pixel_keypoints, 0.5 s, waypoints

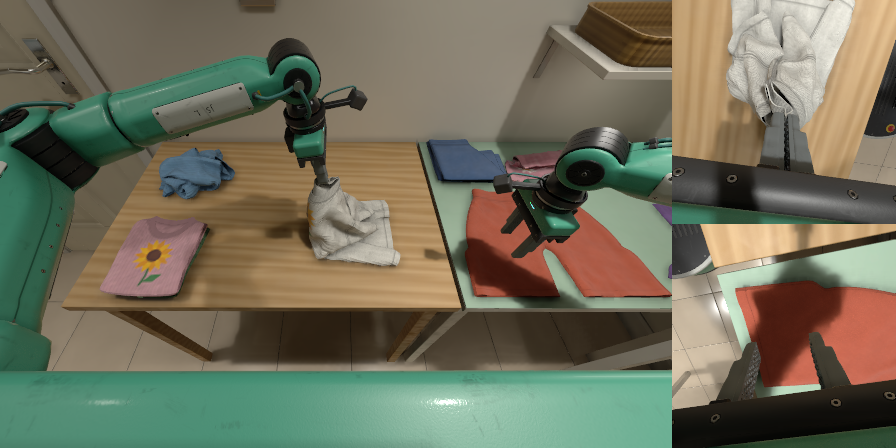R 363 34 558, -2 61 79, 0 -79 61, 49. L -28 -101 568, 16 59 79, 0 80 -60, 2. Base. Head 0 53. Camera 601, 0 -60 -80

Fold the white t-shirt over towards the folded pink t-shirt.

R713464500 L457356511474433512476426505 B500500500 E499500
